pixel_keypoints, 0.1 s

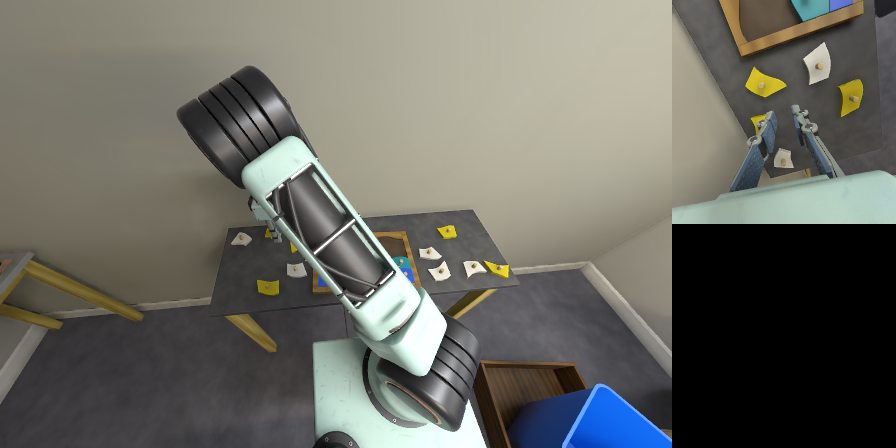R -200 31 786, 1 63 78, 2 78 -63, 28. Base. Camera 741, 0 -62 -78

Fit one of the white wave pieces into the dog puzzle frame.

R418473516428500514426517515 B500500500
